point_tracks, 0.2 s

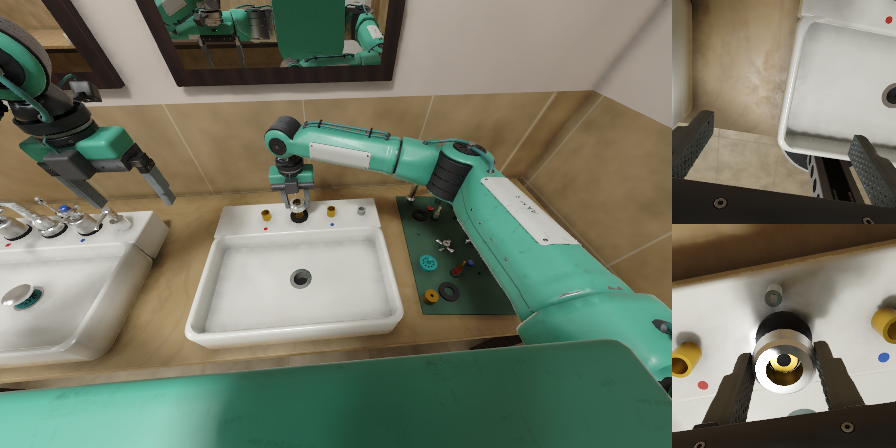R -115 -62 662, 0 64 77, 100 -7 5, 48. L -361 -45 398, -1 64 77, 100 -5 5, 110. Base. Camera 630, 0 -63 -77
0: (289.9, 168.6, 0.570)
1: (284.7, 202.7, 0.661)
2: (307.8, 201.3, 0.664)
10: (70.8, 133.9, 0.305)
11: (169.8, 195.9, 0.401)
12: (93.3, 199.5, 0.394)
base: (0.000, 0.000, 0.000)

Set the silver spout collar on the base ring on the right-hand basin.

0: (290.3, 170.6, 0.574)
1: (286.6, 204.1, 0.665)
2: (306.3, 202.9, 0.669)
10: (70.8, 133.9, 0.305)
11: (169.9, 195.9, 0.401)
12: (93.3, 199.4, 0.394)
